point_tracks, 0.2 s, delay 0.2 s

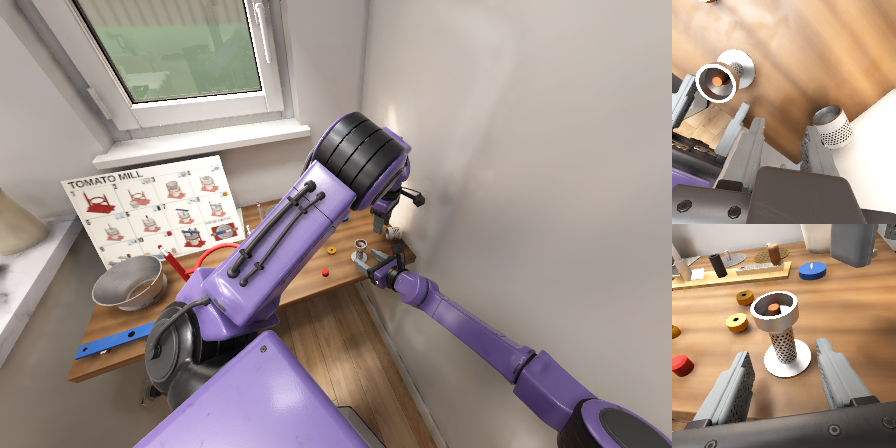R 98 112 725, -52 -27 81, 83 -39 40, 60. L 146 4 722, 0 72 70, 59 -56 58, 38. Head 43 44. Camera 624, 0 -71 -70
0: (392.2, 274.5, 0.628)
1: (355.5, 263.2, 0.709)
2: (374.7, 252.0, 0.741)
10: (386.3, 194.2, 0.638)
11: (384.4, 219.2, 0.738)
12: (375.9, 229.4, 0.705)
head: (0.756, 0.776)

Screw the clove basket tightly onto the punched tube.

0: (392.2, 274.5, 0.627)
1: (355.5, 263.2, 0.709)
2: (374.7, 252.1, 0.741)
10: (388.3, 194.6, 0.642)
11: (389.7, 218.5, 0.746)
12: (372.8, 229.1, 0.711)
head: (0.755, 0.777)
